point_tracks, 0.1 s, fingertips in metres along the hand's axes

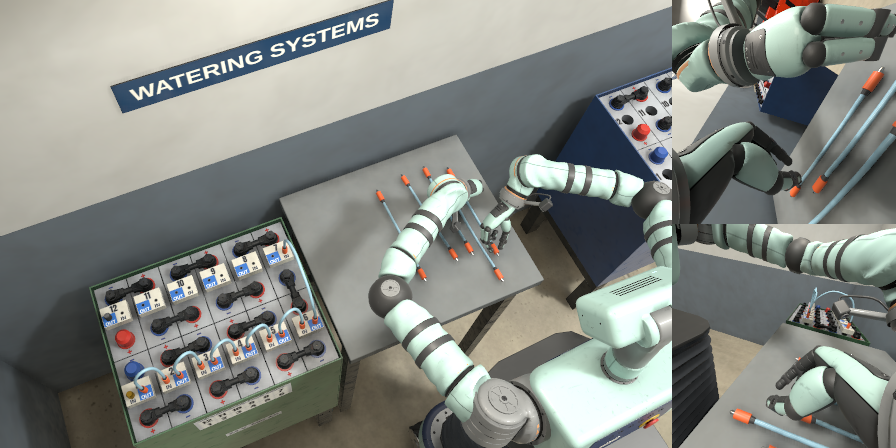R 392 56 1605, 14 85 51, -95 26 -17, 4, tips 13 27 104, 13 52 105, 5 36 62. L 323 -75 1664, -12 12 99, -90 42 -16, 4, tips 13 -27 105, 13 -52 106, 6 -37 62. Base. Camera 2394, 2 -44 -90
0: (493.9, 203.9, 1.543)
1: (499.1, 244.6, 1.607)
2: (490.1, 247.3, 1.603)
3 thumb: (0.013, 0.027, 0.104)
4 index: (0.013, 0.052, 0.105)
5 middle: (0.005, 0.036, 0.062)
10: (477.6, 185.4, 1.545)
11: (457.9, 195.6, 1.662)
12: (466.1, 191.7, 1.666)
13 thumb: (0.013, -0.027, 0.105)
14 index: (0.013, -0.052, 0.106)
15 middle: (0.006, -0.037, 0.062)
base: (0.000, 0.000, 0.000)

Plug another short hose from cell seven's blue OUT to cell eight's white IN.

0: (489.5, 211.4, 1.567)
1: (497.3, 249.5, 1.634)
2: (488.8, 252.9, 1.630)
3 thumb: (0.013, 0.026, 0.105)
4 index: (0.013, 0.051, 0.105)
10: (476.6, 191.9, 1.574)
11: (456.5, 200.7, 1.690)
12: (464.7, 197.1, 1.694)
13 thumb: (0.012, -0.027, 0.105)
